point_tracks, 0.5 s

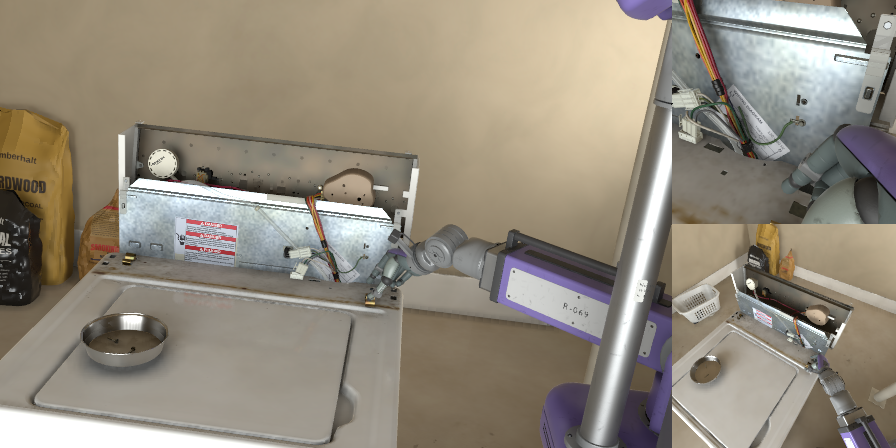R 75 131 1636, -63 71 32, 2 -40 92, 34, tips 15 11 122, 15 84 123, 6 36 87, -9 32 79, -18 32 70. Camera 1636, 9 -93 -35
0: (408.4, 245.5, 1.597)
1: (371.1, 291.5, 1.611)
2: (370.5, 279.5, 1.660)
3: (0.015, 0.011, 0.122)
4: (0.015, 0.084, 0.123)
5: (0.006, 0.036, 0.087)
6: (-0.009, 0.032, 0.079)
7: (-0.018, 0.032, 0.070)

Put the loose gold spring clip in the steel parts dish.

0: (408.8, 255.9, 1.605)
1: (371.0, 299.5, 1.624)
2: (370.6, 291.8, 1.657)
3: (0.015, 0.023, 0.122)
4: (0.015, 0.069, 0.123)
6: (-0.009, 0.031, 0.078)
7: (-0.018, 0.033, 0.071)
